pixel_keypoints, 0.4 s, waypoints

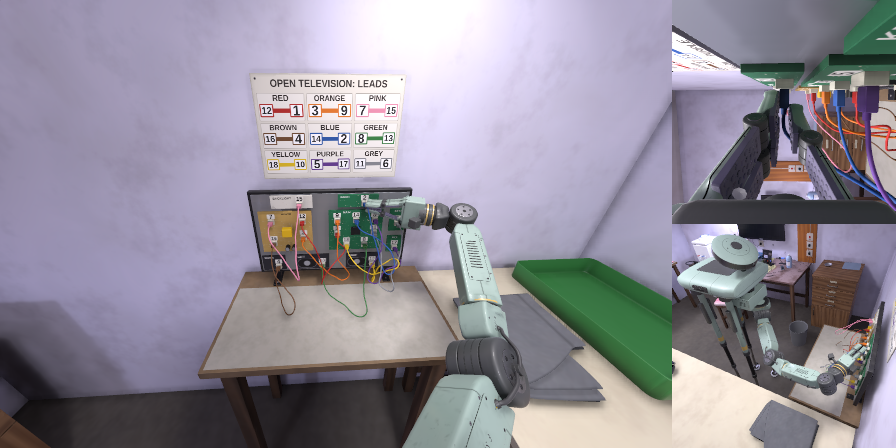R 109 -52 681, -95 -16 26, -3 90 44, 8. Base. Head -3 27. Camera 566, 0 -89 -45

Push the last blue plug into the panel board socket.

R572480516533467521532475515 B500500500
